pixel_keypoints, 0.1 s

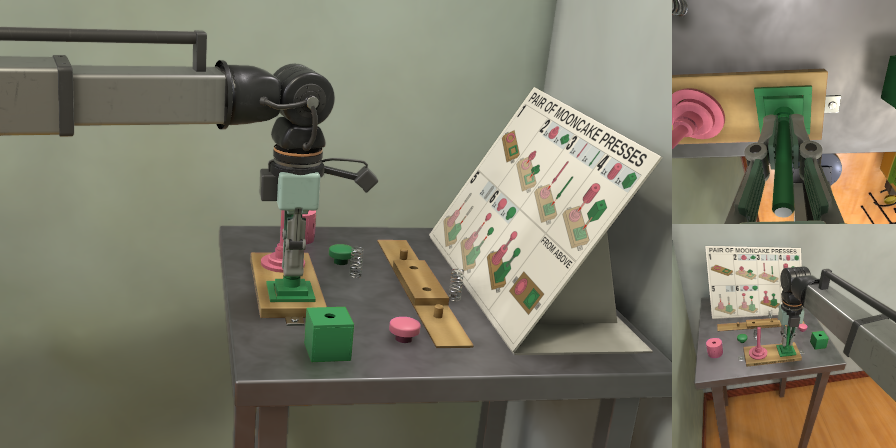R -58 51 1195, -6 94 34, 15 34 -93, 10. Camera 512, 7 -94 -33

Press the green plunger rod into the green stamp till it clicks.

R461425500456548495457557503
